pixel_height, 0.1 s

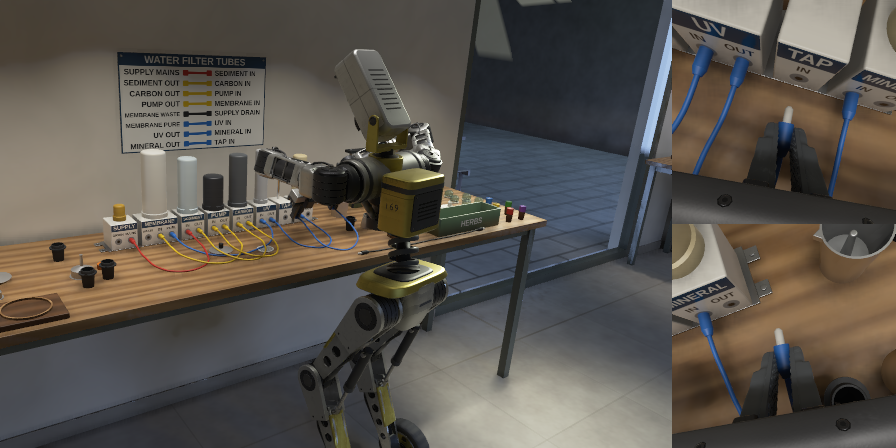R 33 640 2170, -24 87 44, 88 0 48, 13. L -105 664 2101, -32 87 38, 76 0 65, 13. Base. Camera 727, 2 31 95, 100 -7 0

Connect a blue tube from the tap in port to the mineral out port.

R328208070500487500487 L292217046500506500487 B500500500
